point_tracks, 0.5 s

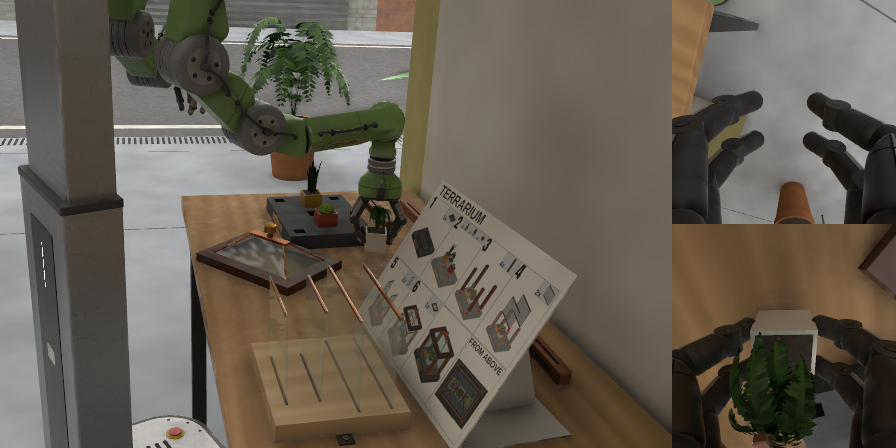R 88 26 1662, -5 93 36, -100 -6 0, 39, tips 18 -27 146, 18 28 146, -18 28 146, -18 -27 146. L -398 -323 2094, -6 93 35, -62 -31 72, 33, tips 18 25 146, 18 -24 147, -18 -24 147, -18 25 147. Base. Camera 672, 6 -93 -36
0: (379.2, 182.7, 1.618)
1: (388.5, 235.4, 1.662)
2: (361.6, 233.9, 1.662)
3: (0.018, -0.027, 0.146)
4: (0.018, 0.028, 0.146)
5: (-0.018, 0.028, 0.146)
6: (-0.018, -0.027, 0.146)
10: (190.7, 62.7, 2.051)
11: (186.5, 104.5, 2.113)
12: (195.8, 108.3, 2.075)
13: (0.018, 0.025, 0.146)
14: (0.018, -0.024, 0.147)
15: (-0.018, -0.024, 0.147)
16: (-0.018, 0.025, 0.147)
base: (0.000, 0.000, 0.000)

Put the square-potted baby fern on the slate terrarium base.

0: (366.4, 138.8, 1.633)
1: (372.6, 191.8, 1.677)
2: (352.6, 191.1, 1.674)
3: (0.018, -0.011, 0.140)
4: (0.018, 0.004, 0.138)
5: (-0.018, 0.003, 0.137)
6: (-0.018, -0.003, 0.138)
10: (190.5, 62.7, 2.051)
11: (186.3, 104.5, 2.113)
12: (195.8, 108.4, 2.074)
13: (0.018, 0.026, 0.147)
14: (0.018, -0.025, 0.147)
15: (-0.018, -0.025, 0.147)
